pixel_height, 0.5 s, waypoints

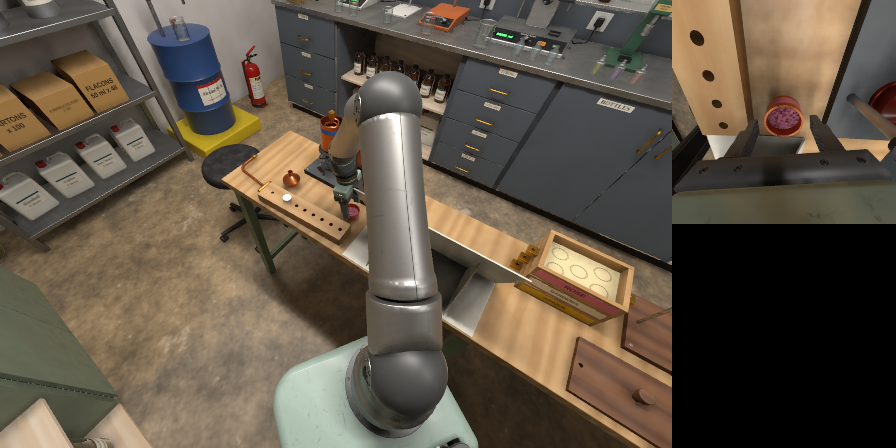R 52 713 612, 16 98 -8, 45 0 89, 71. Base. Head -21 53. Camera 765, 0 80 60, 100 0 0

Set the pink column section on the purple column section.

R350211029
